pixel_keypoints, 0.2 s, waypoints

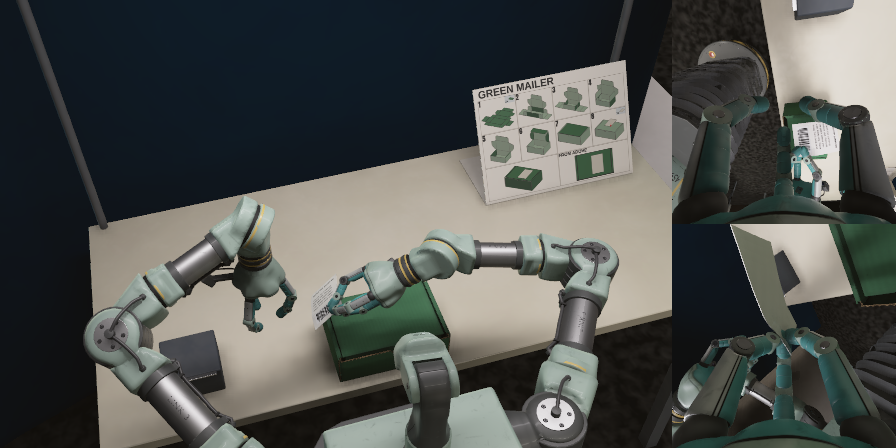R -1 164 1535, -84 45 31, 37 88 -30, 0, tips 0 -5 147, 6 4 147, -5 3 145. L -134 169 1460, 4 71 70, -62 -53 58, 40, tips 0 28 147, 24 -14 146, -24 -14 146. Base. Camera 1409, -4 -71 -70

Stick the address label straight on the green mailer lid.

R586570510529590513541629506t500527480i467480469m529483473 L446557544440609539463629545t500500500i500500501m500501501 B500500500
